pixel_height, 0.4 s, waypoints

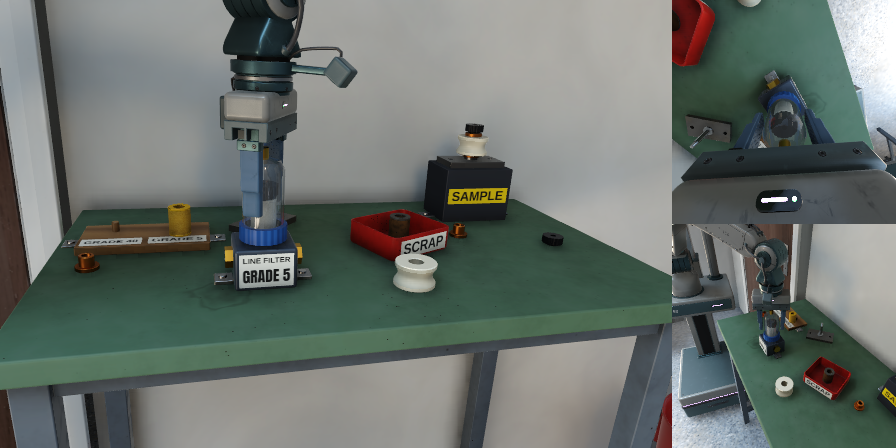R -76 165 578, 0 100 -1, -20 -1 -98, 58. Camera 266, 1 32 95, 100 -5 0

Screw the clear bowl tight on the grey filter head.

R262197101501451501460
